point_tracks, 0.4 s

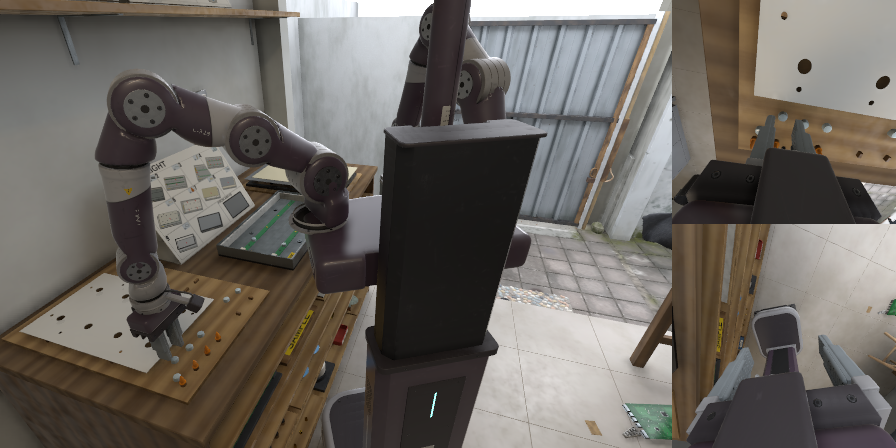R 199 -76 1104, 1 87 50, 98 -11 16, 94. L -347 258 737, 2 86 51, 31 -49 82, 26. Base. Camera 637, -1 -87 -50
0: (401.4, 162.3, 1.044)
1: (380.9, 200.6, 1.095)
2: (415.5, 197.1, 1.113)
10: (153.3, 303.3, 0.677)
11: (177.0, 337.7, 0.756)
12: (161.7, 354.7, 0.719)
base: (0.000, 0.000, 0.000)

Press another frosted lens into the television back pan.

0: (401.4, 162.3, 1.045)
1: (380.9, 200.5, 1.095)
2: (415.5, 197.1, 1.113)
10: (154.3, 305.1, 0.679)
11: (177.5, 339.5, 0.758)
12: (162.2, 356.4, 0.721)
